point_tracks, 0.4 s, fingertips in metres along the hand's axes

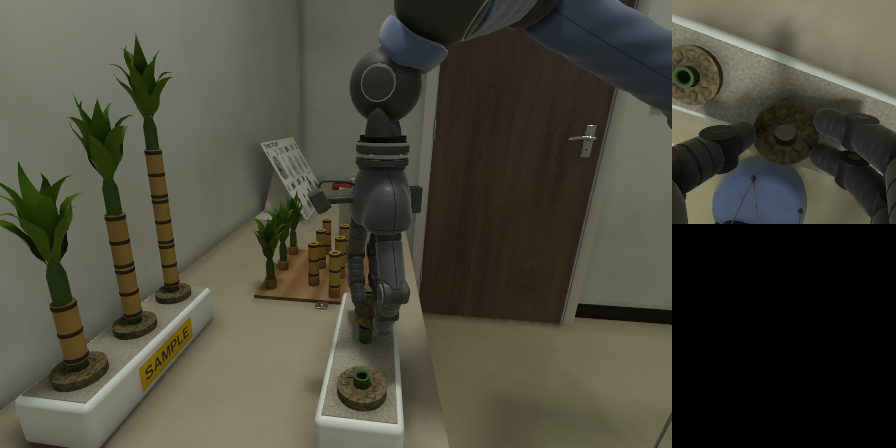R 52 103 447, 0 96 29, -16 -29 94, 44, tips 0 -34 176, 15 32 178, -15 32 178. Base. Camera 344, 1 -96 -29
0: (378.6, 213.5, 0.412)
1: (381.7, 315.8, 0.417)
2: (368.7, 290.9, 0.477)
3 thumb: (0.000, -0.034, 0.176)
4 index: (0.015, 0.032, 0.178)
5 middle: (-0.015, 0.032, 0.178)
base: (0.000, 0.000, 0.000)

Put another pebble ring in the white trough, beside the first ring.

0: (369.3, 221.1, 0.410)
1: (370.1, 320.2, 0.422)
2: (361.0, 300.1, 0.469)
3 thumb: (0.000, -0.022, 0.174)
4 index: (0.015, 0.024, 0.176)
5 middle: (-0.015, 0.024, 0.176)
